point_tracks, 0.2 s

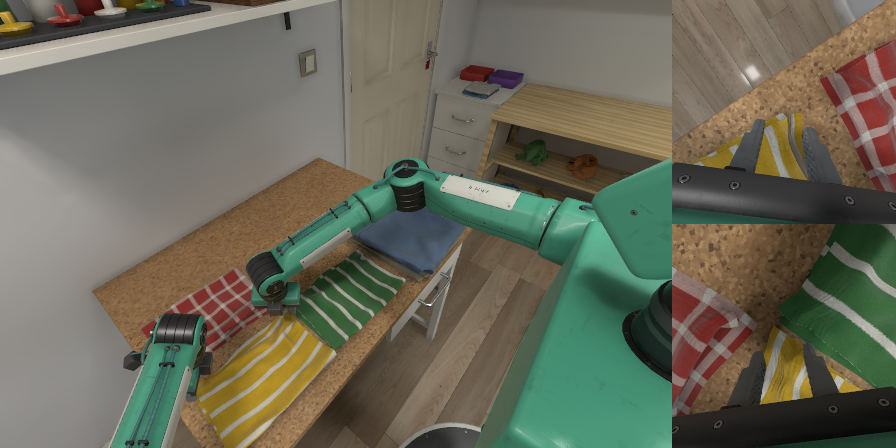R -138 229 866, 5 60 80, 100 -4 -3, 40. L -315 357 727, -15 76 63, -10 -65 75, 41. Base. Camera 1555, -4 -75 -66
0: (273.8, 290.0, 0.770)
1: (271.5, 309.9, 0.867)
2: (294.0, 309.2, 0.865)
10: (186.0, 356.8, 0.651)
11: (196.2, 370.3, 0.750)
12: (190.0, 398.2, 0.704)
base: (0.000, 0.000, 0.000)

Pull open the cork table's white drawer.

0: (271.5, 281.5, 0.749)
1: (269.3, 302.9, 0.846)
2: (292.3, 302.2, 0.844)
10: (180.1, 348.5, 0.630)
11: (191.4, 363.5, 0.729)
12: (184.7, 391.8, 0.683)
